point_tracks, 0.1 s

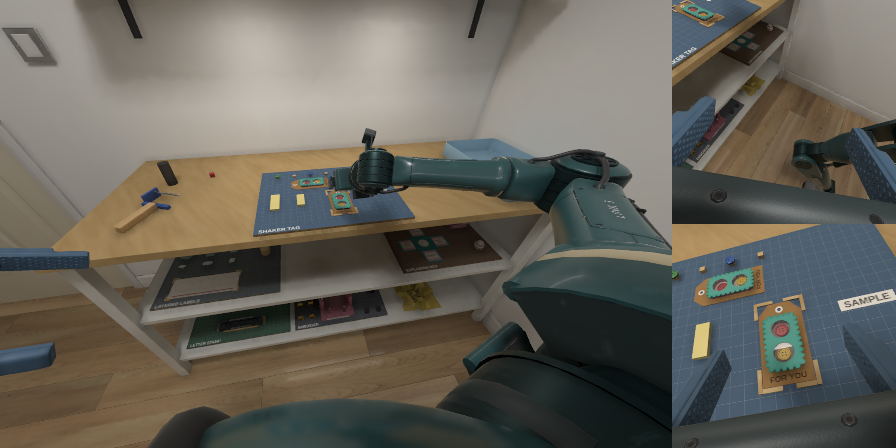R 39 -109 615, -15 -6 99, 98 -11 14, 96. L -278 76 229, 78 8 62, 48 55 -68, 110. Camera 418, 0 -77 -63
0: (361.4, 176.1, 0.497)
1: (328.3, 184.2, 0.607)
2: (370.5, 180.4, 0.624)
10: (-217.4, 322.0, 0.155)
11: (27.7, 362.5, 0.185)
12: (74.5, 256.6, 0.273)

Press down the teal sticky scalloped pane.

done
